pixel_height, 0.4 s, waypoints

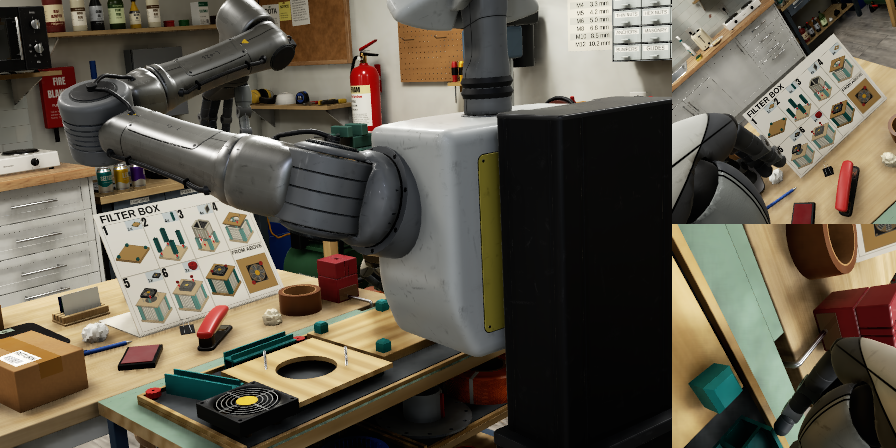R 101 569 1893, 60 77 22, -65 31 70, 6, tips 16 35 134, 17 66 135, 7 47 80, -11 43 71. L -198 167 1587, 0 100 0, 56 0 -83, 104, tips 9 10 133, 25 -112 135, 6 -113 135, -11 -113 131. Base. Camera 617, -1 21 98, 100 7 0

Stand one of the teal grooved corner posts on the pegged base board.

R397291048500500500494t501507500i501492500m500500500r500500500 L234140449500500500500
